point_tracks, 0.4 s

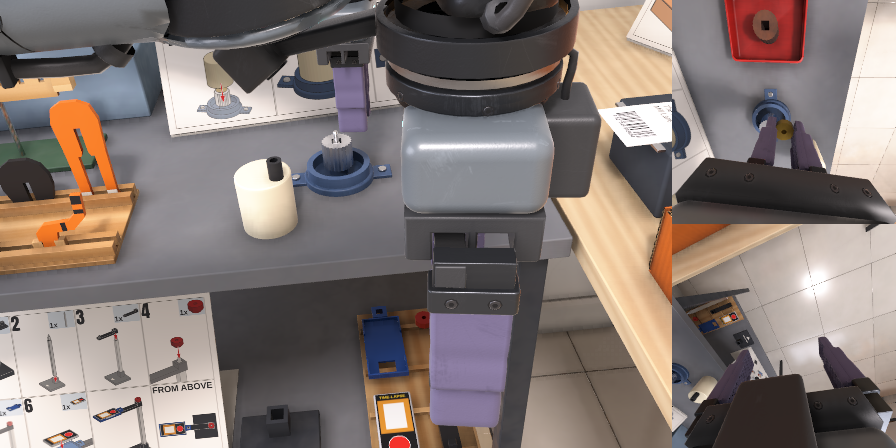R 61 43 318, 8 80 60, -12 61 -79, 94. L 19 -116 677, 9 80 60, -12 61 -79, 23. Base. Camera 409, -8 -80 -60
0: (469.9, 84.8, 0.246)
1: (456.0, 238.6, 0.363)
2: (464.3, 408.2, 0.273)
10: (344.3, -4.7, 0.605)
11: (351.4, 121.3, 0.660)
12: (355.6, 101.8, 0.693)
base: (0.000, 0.000, 0.000)

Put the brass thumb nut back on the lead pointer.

0: (470.5, 84.8, 0.246)
1: (456.6, 239.0, 0.362)
2: (465.0, 408.8, 0.273)
10: (322.4, 5.3, 0.634)
11: (332.5, 119.9, 0.698)
12: (333.8, 111.2, 0.714)
